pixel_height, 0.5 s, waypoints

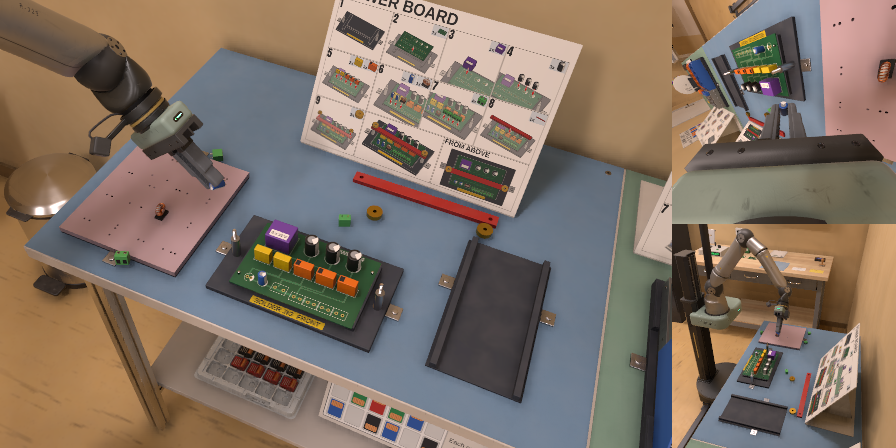R -155 658 646, 64 73 -24, -62 68 40, 11. Base. Camera 760, 4 76 65, 100 -6 0

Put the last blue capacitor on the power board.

R223205102436443509489
